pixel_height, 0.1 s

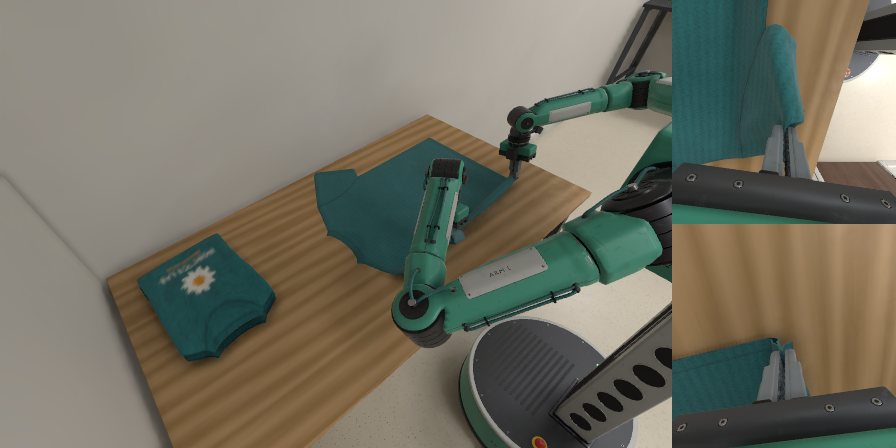R 615 836 1038, 13 98 -16, 61 -21 -76, 4. L 268 754 662, 11 98 -16, 60 -19 -77, 4. Base. Camera 884, -4 72 70, 100 5 0

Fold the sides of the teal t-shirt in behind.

R510170055494500495499 L433223154494500495500 B500500500
